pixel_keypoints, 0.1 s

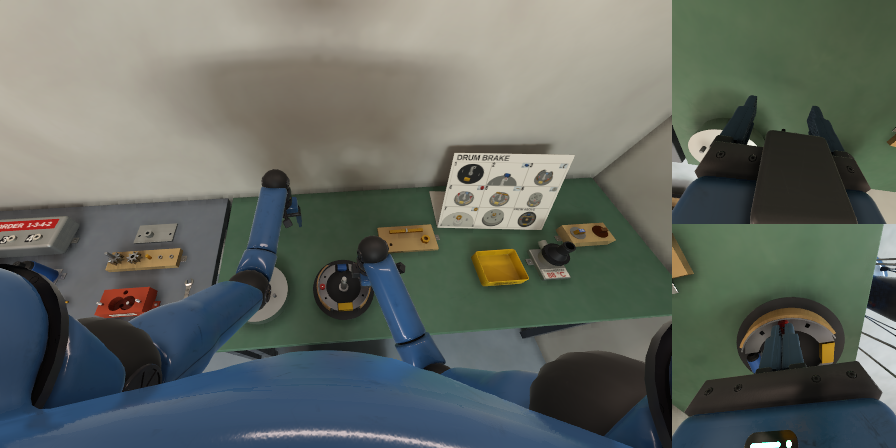R 92 186 823, 0 53 85, 8 84 -53, 6. L -174 -1 922, 0 54 84, 99 -12 8, 74. Base. Camera 1747, 0 -53 -85

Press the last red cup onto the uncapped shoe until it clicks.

R531563506527577508528592502 L446468500
